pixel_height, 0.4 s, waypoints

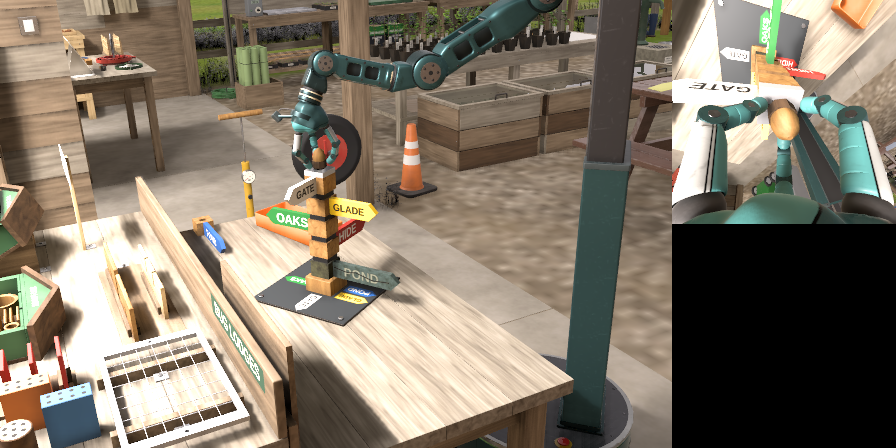R -71 512 1720, 13 97 18, 77 -22 60, 45, tips 0 -31 153, 27 15 153, -27 15 152. Base. Camera 892, -2 38 93, 100 5 0

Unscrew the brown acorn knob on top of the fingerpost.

R317157380500533501499t500500500i500500500m500500500 B500500500
